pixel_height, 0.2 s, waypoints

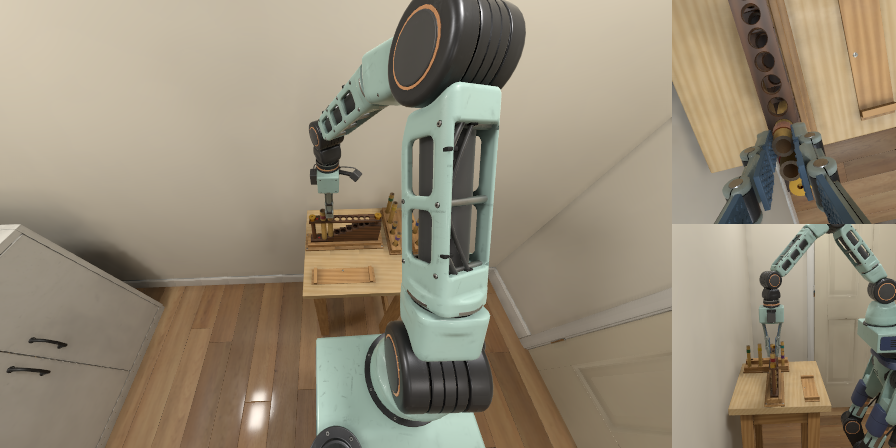R -22 566 510, 0 100 1, 3 1 -100, 18. Base. Camera 760, 0 78 62, 100 0 0

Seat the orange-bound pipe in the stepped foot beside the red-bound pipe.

R328209196500500500492 B500500500
